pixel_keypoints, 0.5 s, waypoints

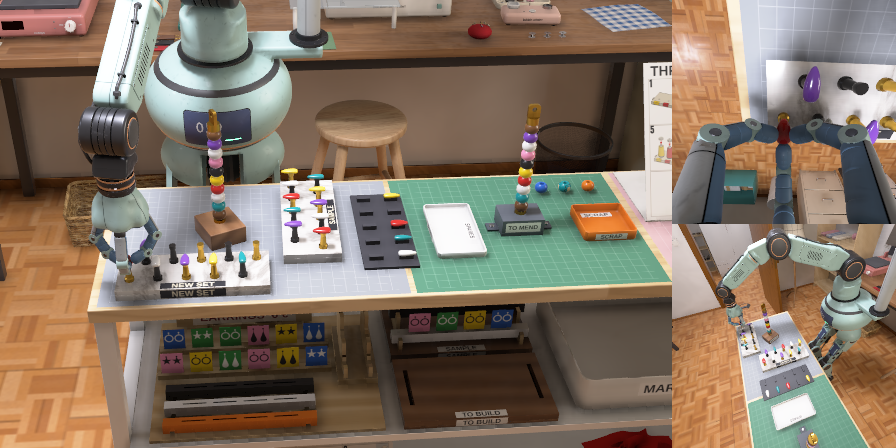R -349 69 1570, -1 84 55, 92 22 -32, 13, tips 0 -16 133, 13 8 133, -12 6 132. Base. Camera 965, 1 -84 -54

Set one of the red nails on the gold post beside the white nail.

R284471501285558500300564501t500500501i499500500m500500501 B500500500
